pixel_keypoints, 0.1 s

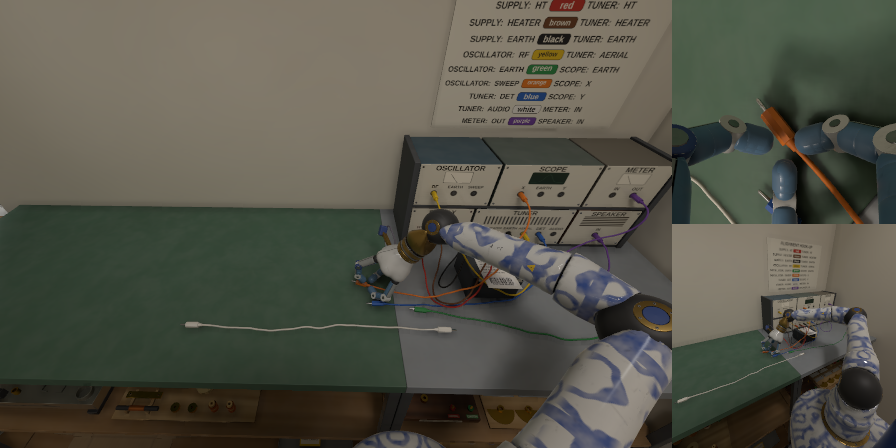R 78 155 775, -55 59 59, 82 52 25, 19, tips 0 -17 133, 15 8 132, -15 9 132. Base. Head 1 39. Camera 620, 0 -78 -63

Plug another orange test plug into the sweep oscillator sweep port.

R560555509524586510533595507t500500500i500500500m500500500 B500500500 E500500
